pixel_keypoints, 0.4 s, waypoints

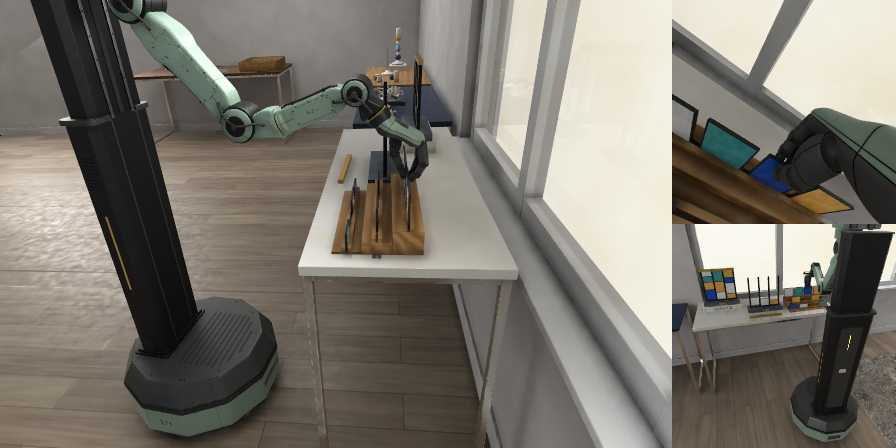R 198 -142 1154, 9 89 45, 98 0 -19, 2, tips 19 45 149, 27 65 150, 5 67 150, -16 68 146. Base. Camera 1381, -5 -89 -46

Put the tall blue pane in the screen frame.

R571331481569397481574397482t502519493i500490496m500495498r501496498
